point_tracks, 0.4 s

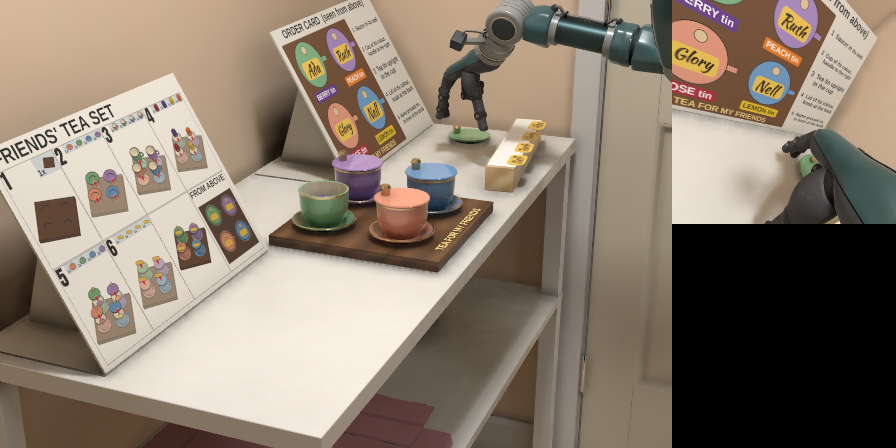R 232 -195 2045, 3 93 36, -57 -28 77, 96, tips 15 -10 124, 23 102 126, 6 103 125, -10 40 66, -22 39 59. Base. Camera 1433, -2 -93 -36
0: (462.2, 52.4, 2.002)
1: (482.3, 123.6, 2.000)
2: (441.0, 110.4, 2.090)
3: (0.015, -0.010, 0.124)
4: (0.023, 0.102, 0.126)
5: (0.006, 0.103, 0.125)
6: (-0.010, 0.040, 0.066)
7: (-0.022, 0.039, 0.059)
base: (0.000, 0.000, 0.000)

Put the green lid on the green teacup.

0: (471.0, 50.7, 2.098)
1: (490.2, 118.7, 2.098)
2: (450.0, 106.0, 2.186)
4: (0.023, 0.104, 0.125)
7: (-0.021, 0.039, 0.059)
